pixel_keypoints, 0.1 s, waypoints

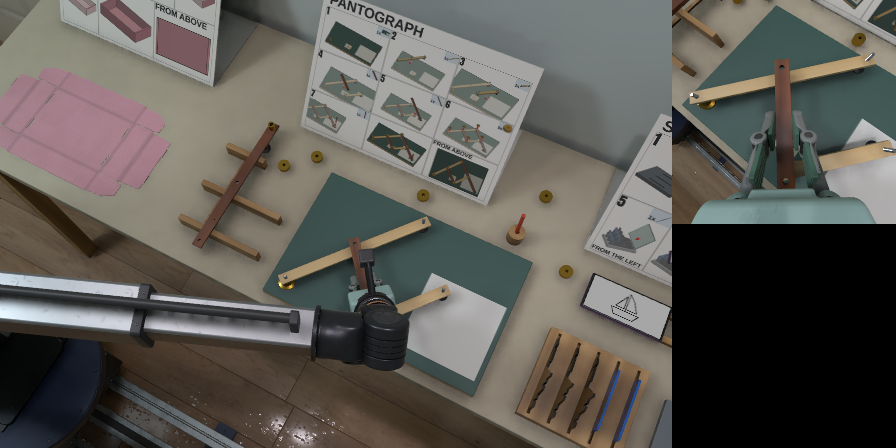R 51 107 1224, -9 -28 96, 98 -20 3, 19. Base. Camera 1239, -5 -40 -92

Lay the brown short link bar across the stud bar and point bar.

R537627500522588500533586500 B501500500
